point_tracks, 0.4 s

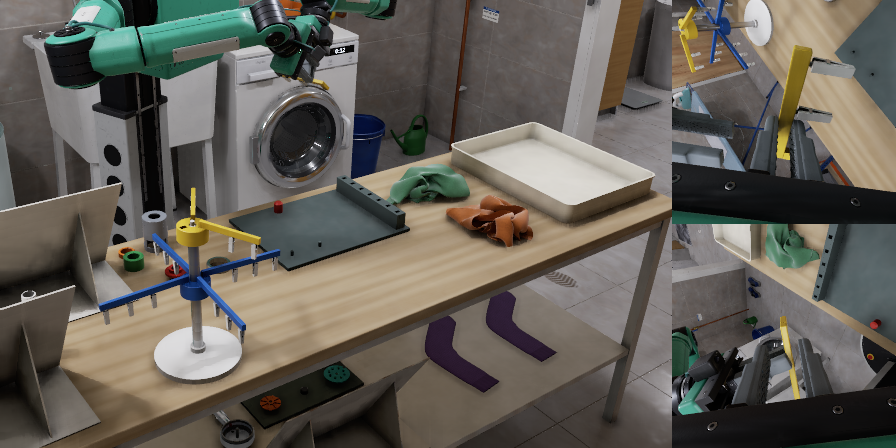R -56 -335 1791, 35 27 89, -36 92 -14, 28. L -64 -338 1869, -11 96 -27, 35 29 89, 12. Base. Camera 1017, 4 -88 -48
0: (286.9, 43.2, 1.683)
1: (313.2, 59.2, 1.794)
2: (305.3, 79.0, 1.787)
10: (313.0, 26.5, 1.900)
11: (309.2, 77.0, 1.883)
12: (303.9, 70.7, 1.854)
base: (0.000, 0.000, 0.000)

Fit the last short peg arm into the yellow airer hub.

0: (295.7, 55.3, 1.728)
1: (320.7, 71.2, 1.838)
2: (314.3, 87.3, 1.833)
10: (313.2, 26.7, 1.900)
11: (308.5, 75.9, 1.877)
12: (305.1, 72.0, 1.859)
